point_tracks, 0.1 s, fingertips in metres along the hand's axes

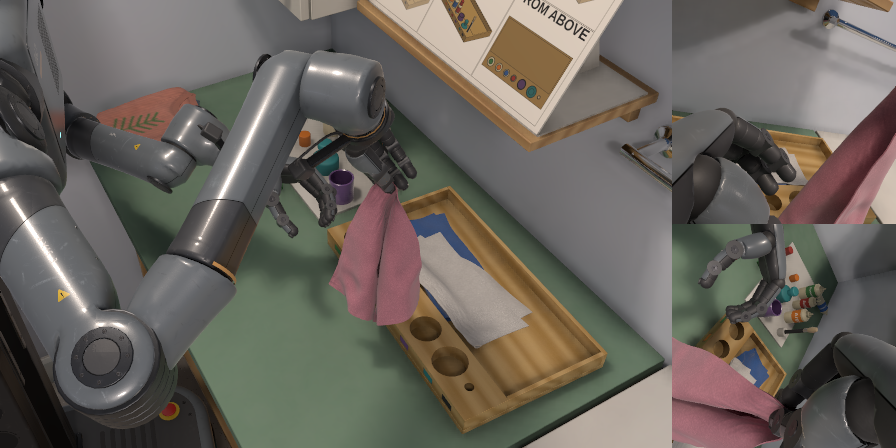R 71 -50 985, 55 64 54, -29 -45 84, 0, tips 21 53 119, 25 63 128, 6 39 119, -13 48 121. L -40 -5 1146, 41 89 -18, -88 34 -33, 42, tips 17 -17 123, 26 -76 125, 6 -76 124, -15 -77 121. Camera 991, -1 -72 -69
0: (340.0, 117.1, 0.920)
1: (393.6, 187.5, 0.976)
2: (388.0, 181.1, 0.993)
3 thumb: (0.021, 0.053, 0.119)
4 index: (0.025, 0.063, 0.128)
5 middle: (0.006, 0.039, 0.119)
6 ring: (-0.013, 0.048, 0.121)
10: (276.3, 149.1, 1.168)
11: (289.3, 226.6, 1.136)
12: (326.5, 212.6, 1.156)
13 thumb: (0.017, -0.017, 0.123)
14 index: (0.026, -0.076, 0.125)
15 middle: (0.006, -0.076, 0.124)
16 ring: (-0.015, -0.077, 0.121)

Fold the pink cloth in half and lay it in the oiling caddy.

0: (340.1, 117.4, 0.920)
1: (393.6, 187.8, 0.976)
2: (388.1, 181.3, 0.993)
3 thumb: (0.022, 0.076, 0.105)
4 index: (0.022, 0.026, 0.112)
5 middle: (0.006, 0.038, 0.119)
6 ring: (-0.013, 0.047, 0.121)
10: (279.4, 164.6, 1.175)
11: (294.7, 240.5, 1.137)
12: (331.5, 225.8, 1.159)
14 index: (0.026, -0.075, 0.125)
